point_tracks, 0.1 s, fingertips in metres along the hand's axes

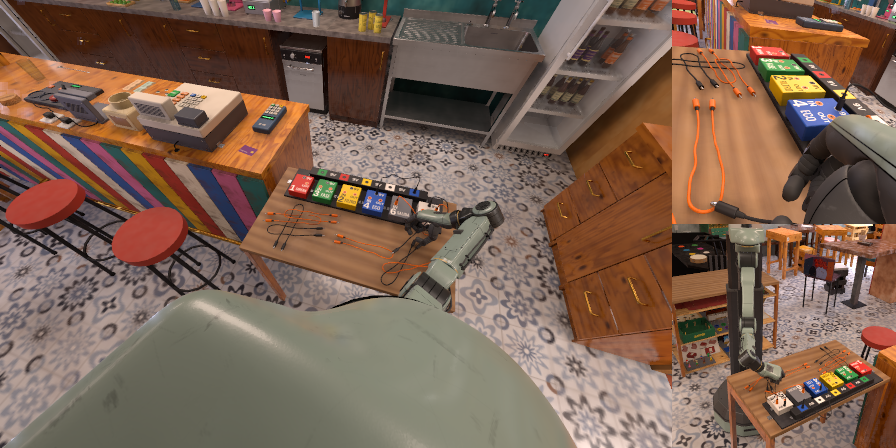R 298 54 868, -33 70 64, -58 -68 45, 7, tips 23 38 129, 24 76 131, 8 52 90, -13 48 80. Base. Head 38 57. Camera 817, 0 -55 -83
0: (430.6, 214.5, 0.792)
1: (414.5, 239.4, 0.862)
2: (409.5, 234.4, 0.874)
3 thumb: (0.023, 0.038, 0.129)
4 index: (0.024, 0.076, 0.131)
5 middle: (0.008, 0.052, 0.090)
6 ring: (-0.013, 0.048, 0.080)
base: (0.000, 0.000, 0.000)
head: (0.655, 0.988)

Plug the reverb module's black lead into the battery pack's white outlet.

0: (429.5, 215.2, 0.794)
1: (413.6, 240.0, 0.864)
2: (408.5, 235.0, 0.876)
4 index: (0.024, 0.075, 0.131)
head: (0.653, 0.988)
